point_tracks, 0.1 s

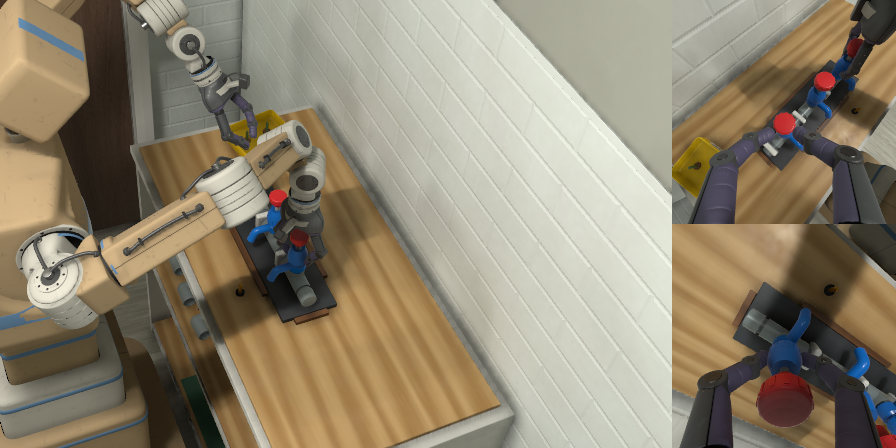R -75 60 1824, -10 67 74, -83 -47 31, 31, tips 0 -23 145, 0 24 145. L -179 -176 1875, 46 73 51, -35 67 -66, 20, tips 0 18 146, 0 -18 146. Base. Camera 1512, 10 -67 -74
0: (301.7, 212.1, 1.735)
1: (307.6, 259.3, 1.816)
2: (286.8, 247.0, 1.832)
3: (0.000, -0.023, 0.145)
4: (0.000, 0.024, 0.145)
10: (216.1, 89.0, 1.814)
11: (243.0, 142.4, 1.862)
12: (250.9, 130.5, 1.888)
13: (0.000, 0.018, 0.146)
14: (0.000, -0.018, 0.146)
base: (0.000, 0.000, 0.000)

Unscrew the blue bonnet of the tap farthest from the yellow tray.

0: (301.3, 211.6, 1.735)
1: (306.0, 253.9, 1.824)
2: (287.9, 251.6, 1.823)
3: (0.000, 0.013, 0.125)
4: (0.000, -0.028, 0.111)
10: (216.0, 89.0, 1.815)
11: (242.9, 142.4, 1.862)
12: (250.9, 130.5, 1.888)
